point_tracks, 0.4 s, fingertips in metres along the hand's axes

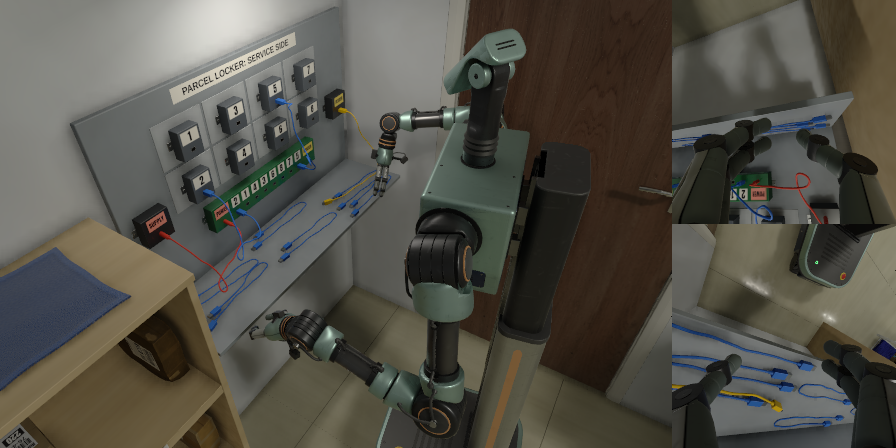R 149 -131 1691, -17 92 36, -2 36 -93, 89, tips 0 -56 146, 12 51 147, -12 50 147. L -190 266 1242, -54 13 83, -77 32 -55, 26, tips 0 22 145, 12 -22 147, -12 -21 146. Base. Camera 1849, -5 -78 -62
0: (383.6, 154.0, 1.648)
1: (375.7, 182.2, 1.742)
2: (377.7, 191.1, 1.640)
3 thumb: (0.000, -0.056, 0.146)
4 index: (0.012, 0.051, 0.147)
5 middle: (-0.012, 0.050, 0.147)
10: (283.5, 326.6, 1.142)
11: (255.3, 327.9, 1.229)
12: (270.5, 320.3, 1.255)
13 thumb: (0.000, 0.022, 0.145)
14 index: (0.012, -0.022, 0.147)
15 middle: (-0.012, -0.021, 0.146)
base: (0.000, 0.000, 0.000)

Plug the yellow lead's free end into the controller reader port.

0: (383.3, 158.1, 1.660)
1: (370.1, 186.0, 1.737)
2: (372.4, 192.5, 1.661)
3 thumb: (0.000, -0.044, 0.146)
4 index: (0.012, 0.034, 0.147)
5 middle: (-0.012, 0.031, 0.147)
10: (283.5, 326.7, 1.142)
11: (255.4, 328.0, 1.229)
12: (270.5, 320.3, 1.254)
14 index: (0.012, -0.022, 0.146)
